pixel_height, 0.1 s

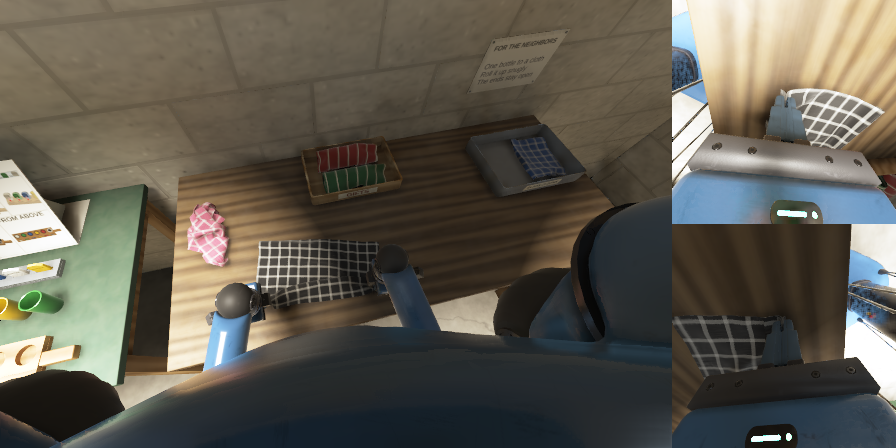R 132 810 226, 0 100 0, 17 0 -99, 3. L -218 783 162, -4 98 17, -23 -17 96, 3. Base. Camera 836, 0 88 48, 100 0 0

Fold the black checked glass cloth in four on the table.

R378285026500500500499 L260304053500500500501 B500500500
